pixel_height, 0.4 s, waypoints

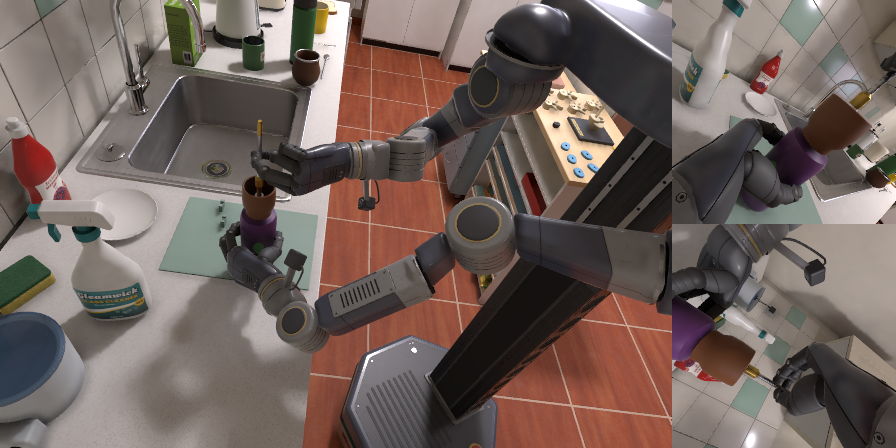R -57 441 528, -91 2 40, -40 -3 -91, 2, tips 15 37 124, 25 53 126, 6 54 125, -10 43 56, -22 41 51. L -62 627 529, 7 24 97, 100 0 -8, 60, tips 15 -8 125, 24 -83 125, 7 -83 125, -10 -43 56, -22 -42 51. Base. Camera 720, 11 73 67, 99 -14 0

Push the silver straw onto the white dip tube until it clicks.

R261163268500500500498t502515495i498492497m500494497r500499500l501500500 L256232093500500500485t502467494i499517498m500515497r500501500l501501500 B500500500
